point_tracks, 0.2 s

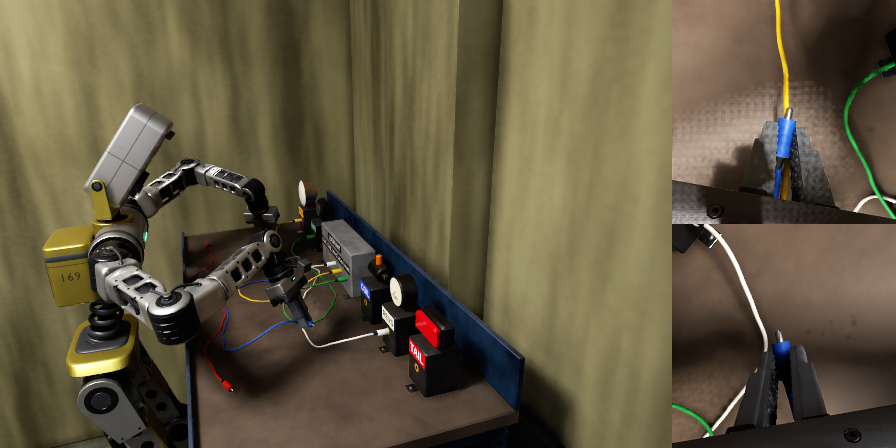R -75 232 1191, 43 89 15, -34 32 -88, 12. L -242 38 1771, 15 72 68, 97 4 -25, 12. Base. Camera 699, -4 -94 -33
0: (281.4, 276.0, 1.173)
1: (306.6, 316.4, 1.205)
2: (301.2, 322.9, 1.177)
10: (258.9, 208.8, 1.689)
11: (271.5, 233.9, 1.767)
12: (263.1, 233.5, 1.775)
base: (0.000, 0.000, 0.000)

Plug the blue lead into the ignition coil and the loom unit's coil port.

0: (287.0, 272.2, 1.193)
1: (311.4, 311.8, 1.226)
2: (309.0, 315.8, 1.208)
10: (263.0, 210.0, 1.675)
11: (275.7, 235.5, 1.750)
12: (270.8, 234.9, 1.758)
